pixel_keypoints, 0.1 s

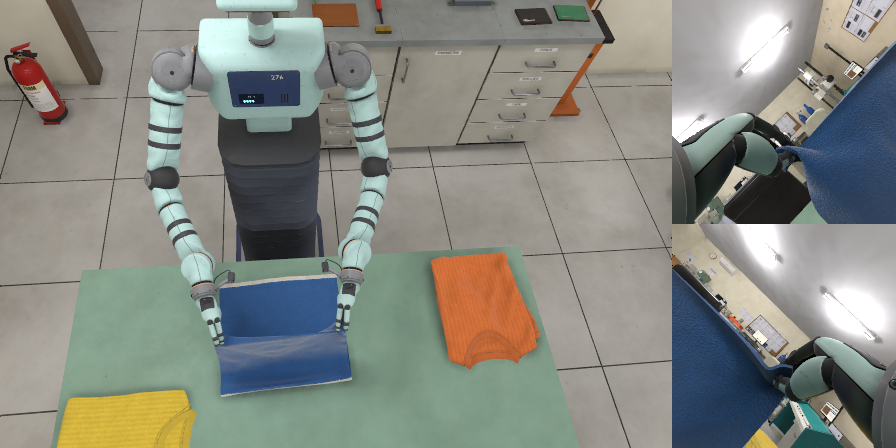R -297 296 1244, 18 95 26, 24 21 -95, 0, tips 14 38 102, 17 48 105, 6 48 105. L 13 267 1280, -13 97 22, 3 -22 97, 0, tips 13 -39 102, 20 -51 106, 3 -44 103. Base. Camera 2289, 6 -49 -87

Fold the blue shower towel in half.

R372600519384660522385666517t504527483i499477487m499488494 L509579519503640520503644520t504471480i496527486m501508495 B500500500
